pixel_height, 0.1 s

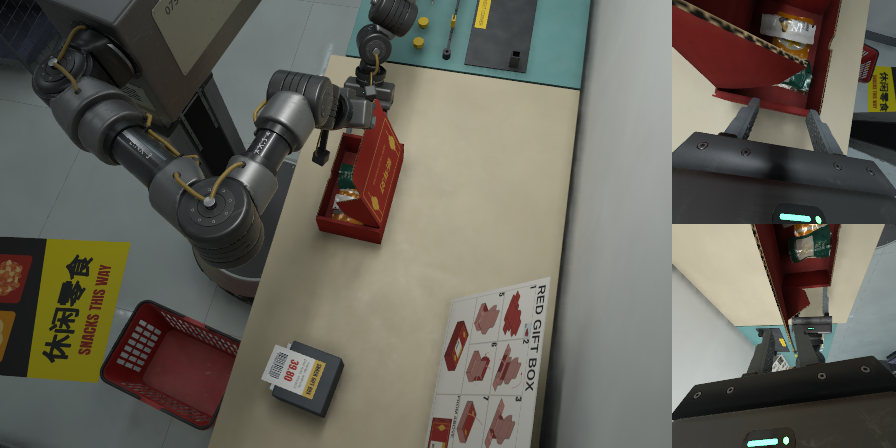R -39 979 642, 33 86 39, -94 24 26, 28. L -40 1197 756, -14 85 -51, -96 0 27, 66. Base. Camera 1288, -8 91 40, 100 9 0

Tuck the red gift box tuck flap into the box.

R363127284500501500500 L365132081500500500500
